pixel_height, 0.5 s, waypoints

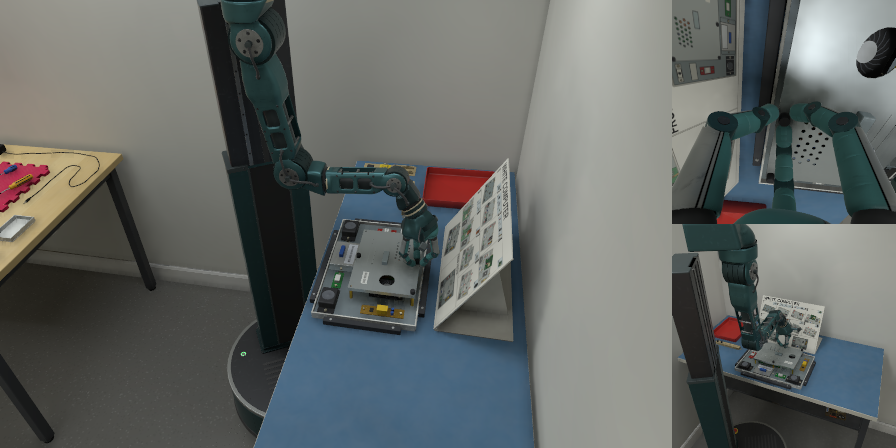R 175 972 1075, 0 100 -1, -85 1 52, 15, tips 0 -15 153, 14 8 153, -14 8 153. Base. Camera 1043, -3 62 79, 100 5 0

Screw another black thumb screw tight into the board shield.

R417258071501596500485t500511494i486492492m514491491
